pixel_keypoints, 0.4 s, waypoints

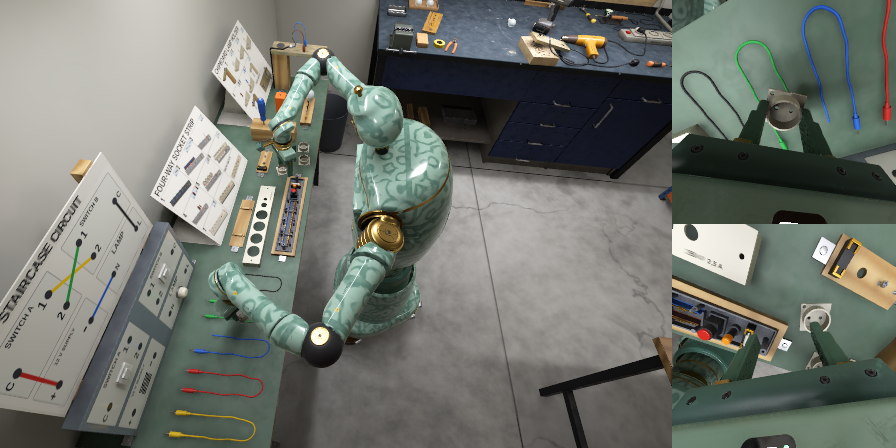R -201 -223 1358, -6 55 83, -54 -72 44, 66. L -281 259 1021, -6 57 82, -65 60 -46, 41. Base. Camera 1085, 6 -56 -83

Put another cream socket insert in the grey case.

R443373532446417527445394532 L421537572419569574434561559 B500500500
